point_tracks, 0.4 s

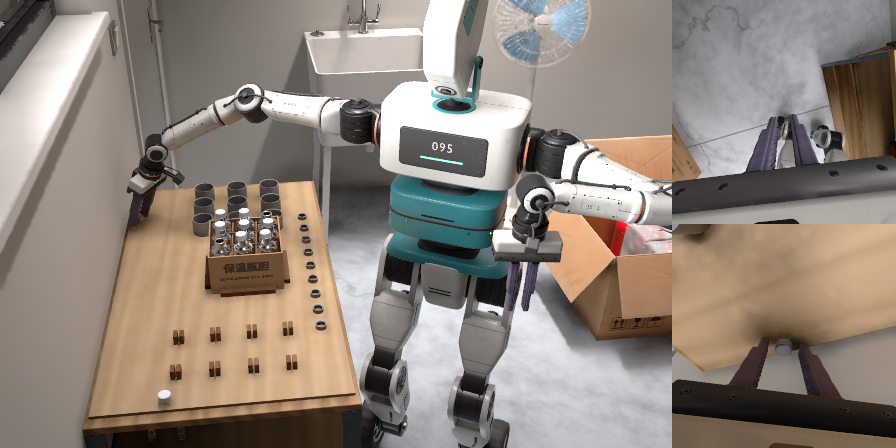R -581 -22 2198, -35 72 60, -38 48 -79, 48. L 377 165 1548, 0 86 52, -100 -2 3, 20. Base. Camera 1145, 0 -86 -51
0: (145.6, 184.8, 2.126)
1: (144.5, 210.1, 2.225)
2: (130.7, 220.9, 2.170)
10: (524.2, 254.0, 1.487)
11: (507.0, 302.1, 1.549)
12: (526.3, 302.5, 1.548)
base: (0.000, 0.000, 0.000)

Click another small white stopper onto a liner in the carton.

0: (145.6, 184.8, 2.126)
1: (141.3, 212.6, 2.212)
2: (134.0, 218.3, 2.183)
10: (524.2, 254.0, 1.487)
11: (507.0, 302.1, 1.549)
12: (526.2, 302.5, 1.548)
